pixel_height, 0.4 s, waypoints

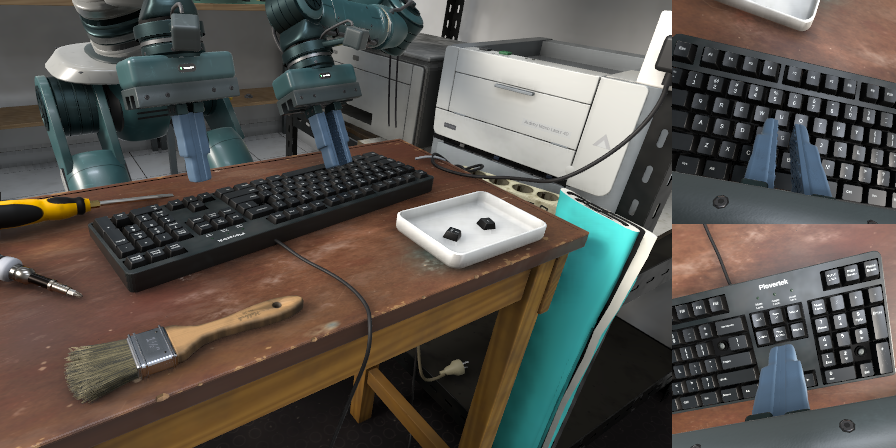R -139 216 492, 19 96 -23, -77 0 -64, 0. L 18 240 621, 34 85 -40, -78 1 -63, 13. Base. Camera 289, 3 49 87, 100 -7 0

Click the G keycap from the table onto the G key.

R198170073 L342133069500500500517 B500500500
